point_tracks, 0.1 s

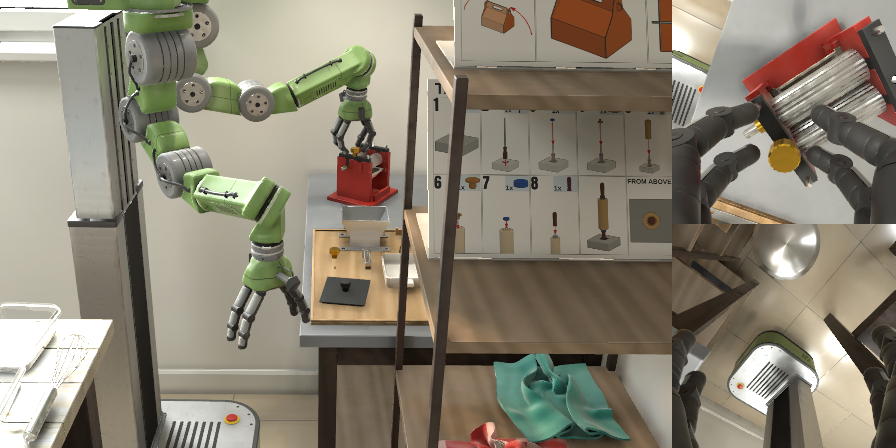R -127 194 1511, -1 92 40, -76 25 -60, 126, tips 18 -74 147, 18 74 147, -18 74 147, -18 -74 147. L 47 -223 2273, -6 86 51, 91 -16 38, 38, tips 18 27 146, 18 -27 146, -18 -27 146, -18 27 146. Base. Camera 869, 2 -92 -40
0: (267.0, 268.2, 1.463)
1: (298.5, 312.3, 1.555)
2: (236.5, 337.2, 1.467)
3: (0.018, -0.074, 0.147)
4: (0.018, 0.074, 0.147)
5: (-0.018, 0.074, 0.147)
6: (-0.018, -0.074, 0.147)
10: (354.4, 106.5, 2.212)
11: (360.3, 144.2, 2.284)
12: (342.2, 146.7, 2.262)
13: (0.018, 0.027, 0.146)
14: (0.018, -0.027, 0.146)
15: (-0.018, -0.027, 0.146)
16: (-0.018, 0.027, 0.146)
base: (0.000, 0.000, 0.000)

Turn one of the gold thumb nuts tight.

0: (267.1, 268.4, 1.464)
1: (298.5, 312.5, 1.555)
2: (236.5, 337.4, 1.467)
10: (354.4, 106.4, 2.212)
11: (356.3, 144.3, 2.283)
12: (344.7, 146.6, 2.262)
13: (0.018, 0.017, 0.146)
14: (0.018, -0.016, 0.146)
15: (-0.018, -0.017, 0.146)
16: (-0.018, 0.017, 0.146)
